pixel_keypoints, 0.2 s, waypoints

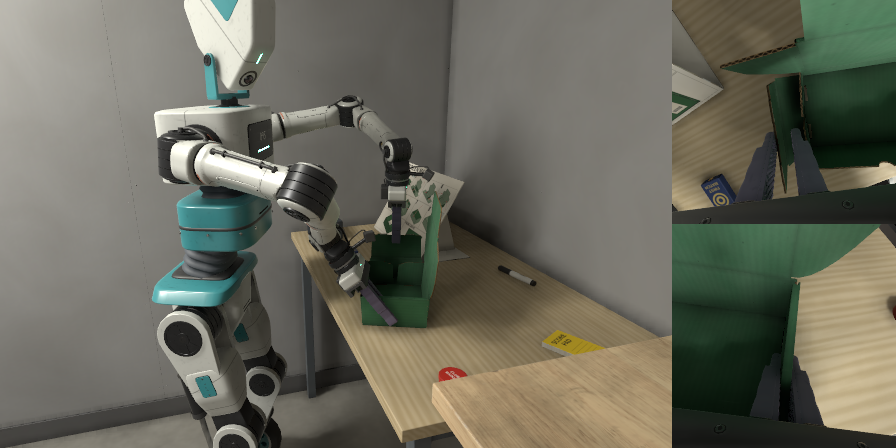R 134 228 1079, 62 77 15, -14 29 -95, 9. L 175 37 1290, 4 90 43, -14 43 -89, 20. Base. Camera 1342, -2 -96 -29

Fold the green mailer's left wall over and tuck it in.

R525582502554634497554640505 L560449547559510535559504536 B500500501
